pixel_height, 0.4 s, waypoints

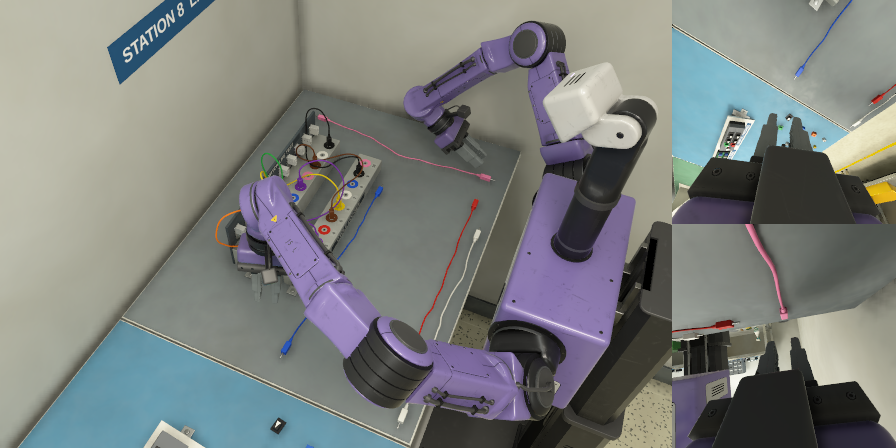R 366 1080 1135, 74 58 -34, 42 0 91, 21. L -127 917 612, -8 98 -16, 100 7 -7, 21. Base. Camera 1149, 0 76 65, 100 0 0

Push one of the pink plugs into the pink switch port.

R482172018500507499500 L266292232 B500500500
